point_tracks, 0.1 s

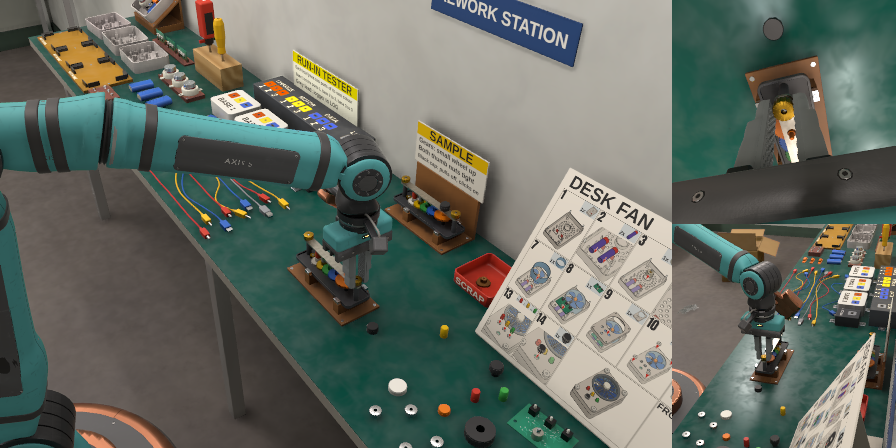R 36 93 1136, 0 80 60, -83 33 -45, 17. Camera 1639, 0 -80 -60
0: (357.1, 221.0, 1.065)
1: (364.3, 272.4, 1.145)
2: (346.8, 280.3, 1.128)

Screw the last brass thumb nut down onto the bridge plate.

0: (357.4, 220.8, 1.064)
1: (361.6, 276.2, 1.136)
2: (349.9, 275.9, 1.136)
